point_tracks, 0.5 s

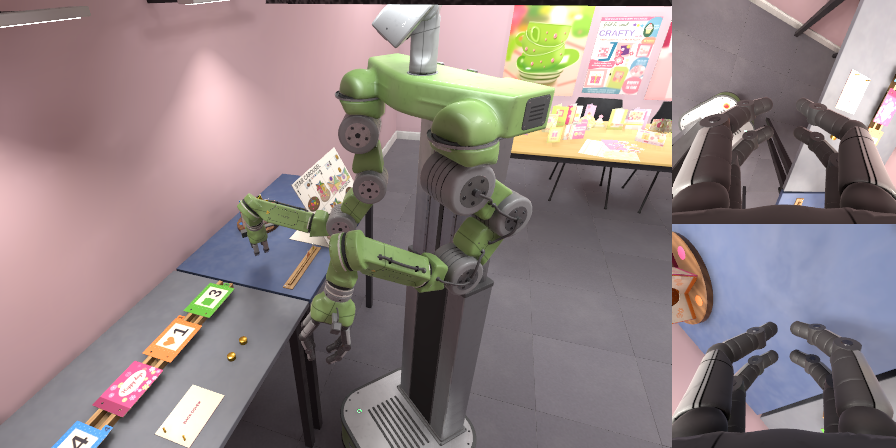R -295 88 1538, -6 57 82, 41 76 -50, 13, tips 18 -14 146, 18 15 147, -18 14 147, -18 -15 147. L -33 281 888, -24 90 36, -97 -22 -10, 24, tips 19 20 147, 18 -20 146, -18 -20 146, -18 20 146. Base. Camera 952, -4 -85 -53
0: (254.8, 228.5, 1.439)
1: (256.7, 242.6, 1.546)
2: (259.5, 249.4, 1.529)
3: (0.018, -0.014, 0.146)
4: (0.018, 0.015, 0.147)
5: (-0.018, 0.014, 0.147)
6: (-0.018, -0.015, 0.147)
10: (333.0, 305.1, 0.845)
11: (310.5, 348.1, 0.886)
12: (329.8, 351.7, 0.891)
13: (0.019, 0.020, 0.147)
14: (0.018, -0.020, 0.146)
15: (-0.018, -0.020, 0.146)
16: (-0.018, 0.020, 0.146)
base: (0.000, 0.000, 0.000)

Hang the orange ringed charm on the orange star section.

0: (267.9, 248.4, 1.415)
1: (275.8, 249.2, 1.535)
2: (282.6, 254.0, 1.527)
10: (332.9, 305.1, 0.845)
11: (310.3, 348.1, 0.886)
12: (329.8, 351.7, 0.891)
